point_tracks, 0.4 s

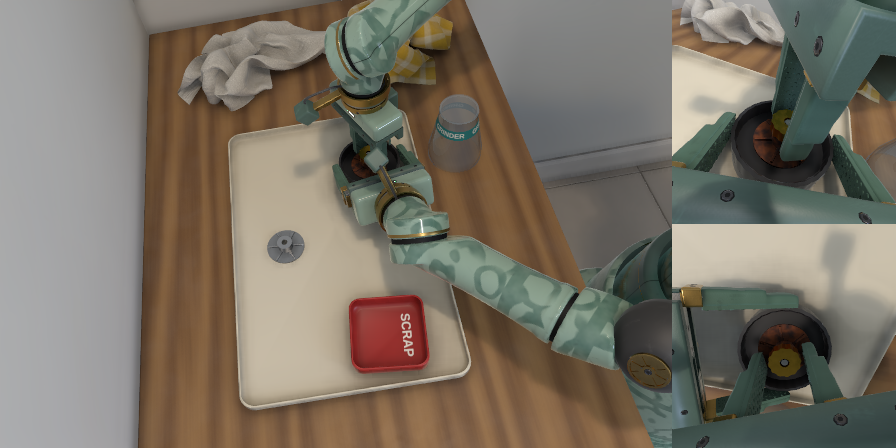R 50 -107 908, 9 53 84, -56 -67 48, 37. L 53 -94 921, -25 -53 81, 95 -31 9, 94. Base. Camera 766, -9 -53 -84
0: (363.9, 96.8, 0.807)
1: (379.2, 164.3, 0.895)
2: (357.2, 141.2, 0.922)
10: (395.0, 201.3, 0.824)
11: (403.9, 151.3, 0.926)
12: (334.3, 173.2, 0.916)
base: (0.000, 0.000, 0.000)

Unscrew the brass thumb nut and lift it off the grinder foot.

0: (363.7, 97.1, 0.807)
1: (363.3, 167.3, 0.895)
2: (372.4, 138.3, 0.923)
10: (395.2, 201.3, 0.823)
11: (401.0, 152.0, 0.925)
12: (337.6, 172.0, 0.915)
